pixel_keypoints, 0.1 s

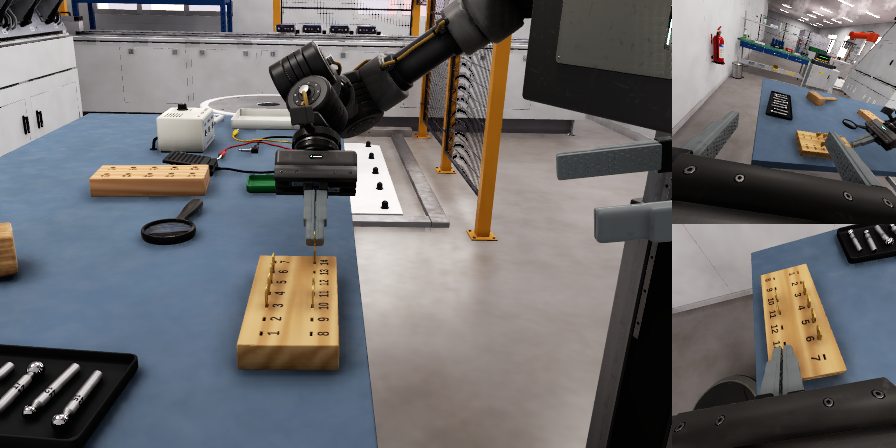R -28 14 816, 0 88 -48, -100 -1 -2, 1. L 176 -23 430, -98 10 18, 13 -38 92, 110. Camera 361, 2 -94 -34

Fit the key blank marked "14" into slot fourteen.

R480407502484522502472521502 L900420500
